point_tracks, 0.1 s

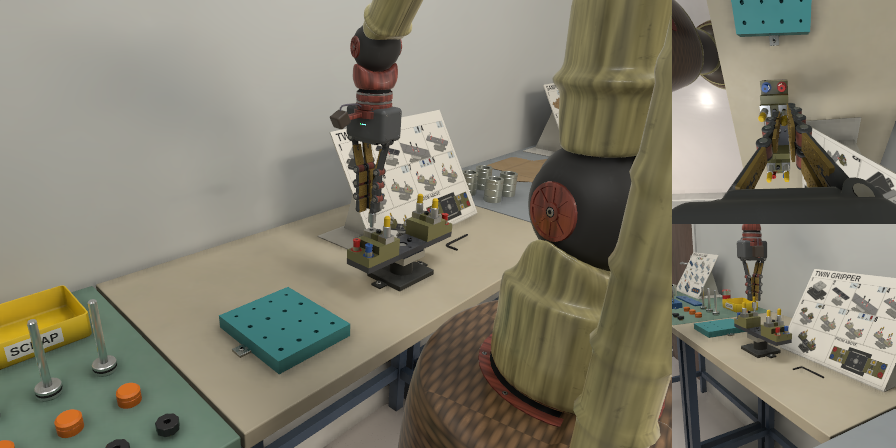R 65 -41 963, -1 92 39, -69 -29 67, 10. Camera 504, 1 -93 -38
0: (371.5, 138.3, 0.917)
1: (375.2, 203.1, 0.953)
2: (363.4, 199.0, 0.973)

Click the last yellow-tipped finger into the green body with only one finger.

0: (371.8, 139.7, 0.918)
1: (373.5, 203.7, 0.957)
2: (365.6, 200.9, 0.971)
